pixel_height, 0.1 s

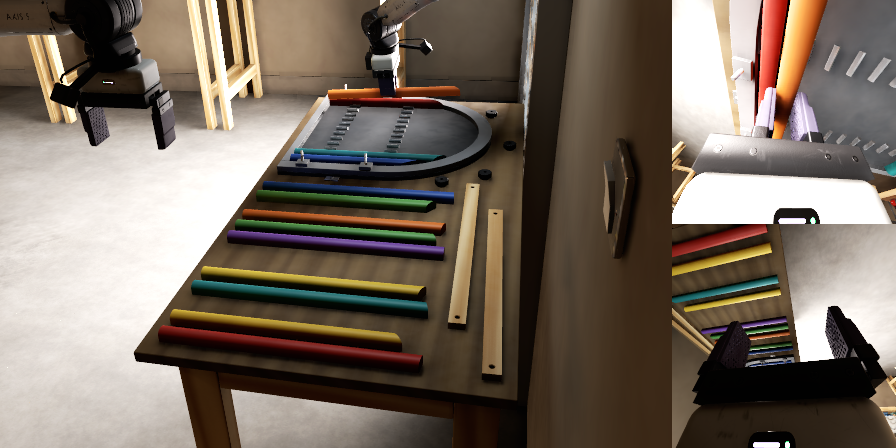R -309 371 910, 0 100 0, -97 0 24, 94. L 100 597 1690, 9 99 13, -23 15 -96, 21. Base. Camera 669, -3 50 86, 100 6 0

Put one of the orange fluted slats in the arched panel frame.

R131134298 L388094051500500500479 B500500500
